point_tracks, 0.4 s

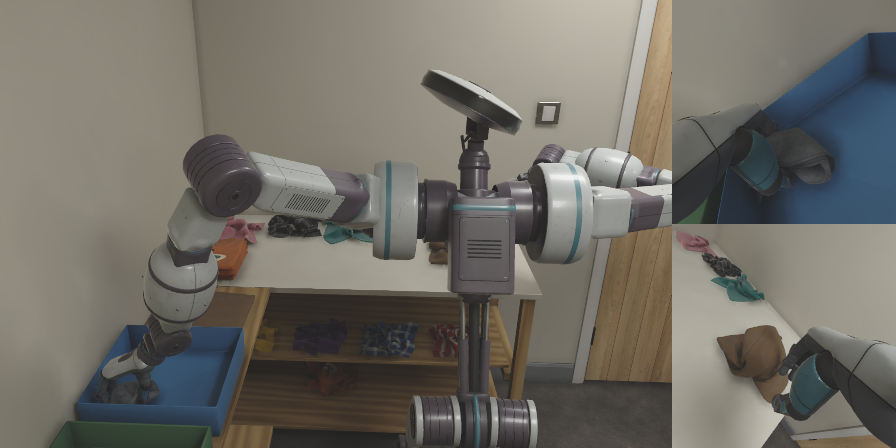R 582 -27 2059, 0 91 41, -38 -38 84, 35, tips 22 30 153, 30 85 155, 6 86 155. L -495 427 1477, -6 93 37, 100 7 -3, 33, tips 21 -32 153, 30 -84 155, 6 -85 155. Base. Camera 1815, 0 -91 -41
0: (515.0, 180.7, 2.009)
1: (515.9, 217.9, 2.035)
2: (505.6, 211.7, 2.082)
3: (0.022, 0.030, 0.153)
4: (0.030, 0.085, 0.155)
5: (0.006, 0.086, 0.155)
10: (123.4, 359.9, 1.433)
11: (137.7, 403.6, 1.477)
12: (115.9, 401.8, 1.478)
13: (0.021, -0.032, 0.153)
14: (0.030, -0.084, 0.155)
15: (0.006, -0.085, 0.155)
base: (0.000, 0.000, 0.000)

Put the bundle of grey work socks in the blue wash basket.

0: (514.9, 180.7, 2.009)
1: (515.9, 217.9, 2.035)
2: (505.5, 211.7, 2.082)
3: (0.021, 0.030, 0.153)
10: (123.5, 360.2, 1.433)
11: (150.1, 404.8, 1.476)
12: (103.7, 401.0, 1.479)
13: (0.022, 0.002, 0.152)
14: (0.030, -0.111, 0.155)
15: (0.006, -0.110, 0.155)
